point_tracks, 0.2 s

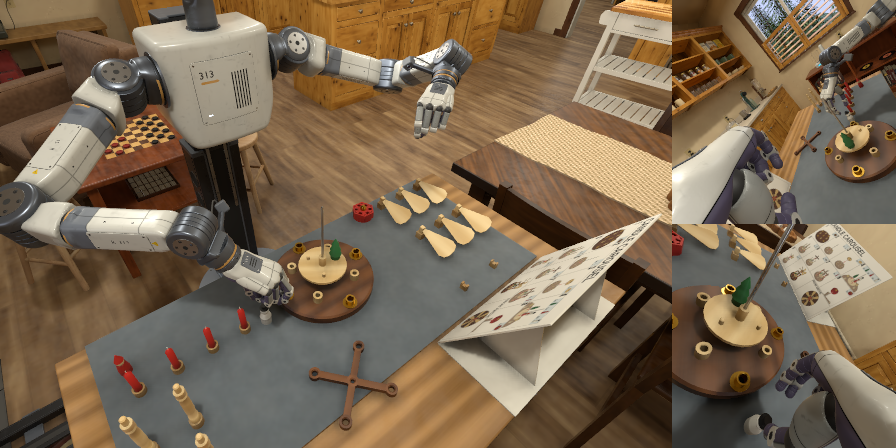R -145 151 790, -2 73 68, 100 4 -2, 39, tips 15 20 125, 24 73 126, 6 73 125, -10 40 66, -21 39 60. L 198 -201 896, -18 92 34, 37 -26 89, 18, tips 17 -24 107, 17 -70 108, 7 -44 74, -10 -40 66, -21 -39 59. Base. Camera 746, 2 -74 -68
0: (259.2, 256.5, 0.708)
1: (252.3, 294.0, 0.791)
2: (280.0, 295.2, 0.790)
3: (0.015, 0.020, 0.125)
4: (0.024, 0.073, 0.126)
5: (0.006, 0.073, 0.125)
6: (-0.010, 0.040, 0.066)
7: (-0.021, 0.039, 0.060)
10: (431.4, 86.5, 0.855)
11: (419.1, 138.6, 0.913)
12: (416.4, 139.6, 0.879)
13: (0.017, -0.024, 0.107)
14: (0.017, -0.070, 0.108)
15: (0.007, -0.044, 0.074)
16: (-0.010, -0.040, 0.066)
17: (-0.021, -0.039, 0.059)
base: (0.000, 0.000, 0.000)

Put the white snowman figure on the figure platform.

0: (253.7, 259.0, 0.710)
1: (247.4, 295.6, 0.794)
2: (274.7, 298.7, 0.789)
4: (0.024, 0.074, 0.126)
5: (0.006, 0.073, 0.126)
6: (-0.010, 0.041, 0.065)
7: (-0.022, 0.039, 0.059)
10: (431.6, 86.7, 0.855)
11: (419.3, 138.7, 0.913)
12: (416.6, 139.7, 0.879)
14: (0.016, -0.070, 0.107)
15: (0.007, -0.044, 0.073)
